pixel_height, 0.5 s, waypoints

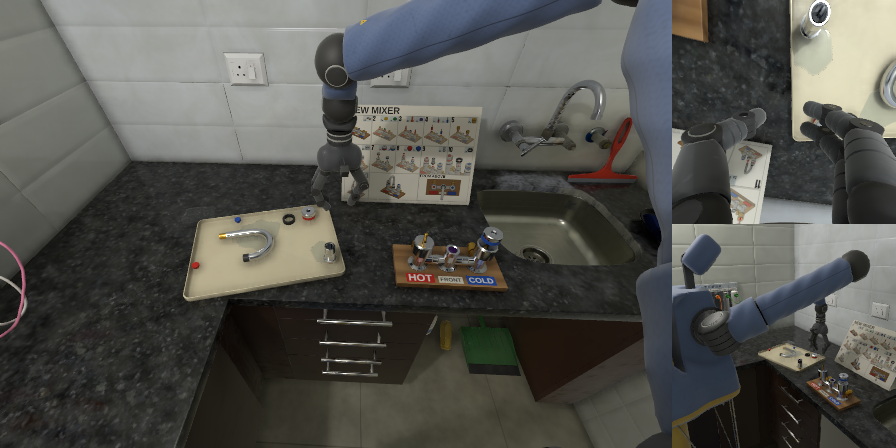R 7 509 620, 0 100 -1, -100 0 -9, 47, tips 0 -36 176, 15 34 178, -15 34 178. Base. Head -6 44. Camera 620, 0 70 72, 100 0 0

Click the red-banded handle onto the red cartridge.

R307199078502491501501t500500500i500501500m500500500 B500500500 E501500
